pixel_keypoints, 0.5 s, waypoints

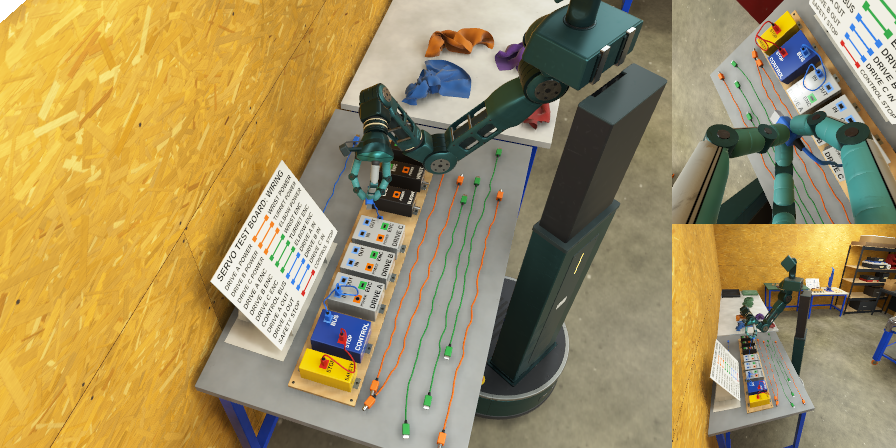R 84 -70 1563, -9 95 30, -8 -30 95, 7, tips 0 -3 145, 14 8 150, -14 8 150. Base. Camera 1556, -5 -62 -78

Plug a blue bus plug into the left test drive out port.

R522418500523492484524490489t500501499i467491477m532491478 B500500501
